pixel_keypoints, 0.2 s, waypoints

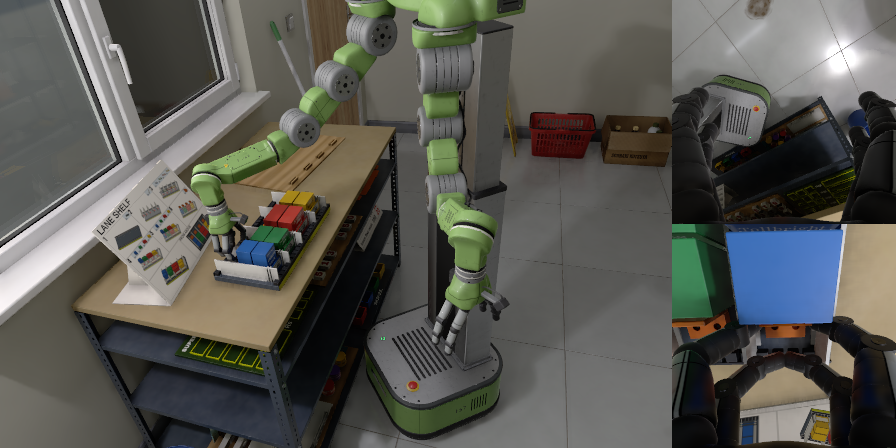R -310 86 1511, 20 83 52, -32 55 -77, 39, tips 18 -26 146, 18 29 146, -18 5 140, -18 -5 139. L 283 224 1073, 10 82 56, -81 40 -44, 126, tips 18 74 147, 18 -74 147, -18 -74 147, -18 74 147. Base. Camera 957, -10 -82 -56

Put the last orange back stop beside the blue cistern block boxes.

R386492501404531503392551499t500498500i500501500m500501500r500499500 L631590500605678501651629500 B500500500
